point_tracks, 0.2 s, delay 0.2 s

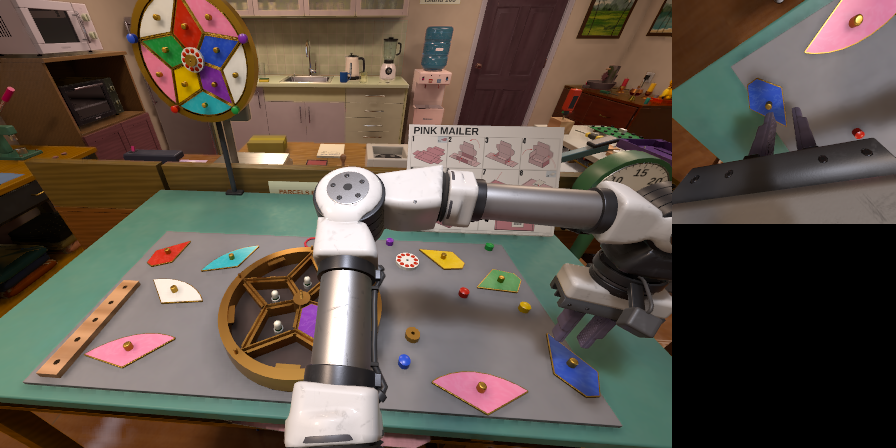R 374 176 436, -1 82 57, -95 -19 26, 24. Base. Head 4 35. Camera 1341, 0 -82 -57
0: (616.7, 281.3, 0.367)
1: (588.2, 338.4, 0.430)
2: (555.7, 330.3, 0.441)
base: (0.000, 0.000, 0.000)
head: (0.069, 0.610)

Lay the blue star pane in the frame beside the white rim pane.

0: (622.2, 302.2, 0.384)
1: (594.9, 354.6, 0.446)
2: (563.0, 345.9, 0.458)
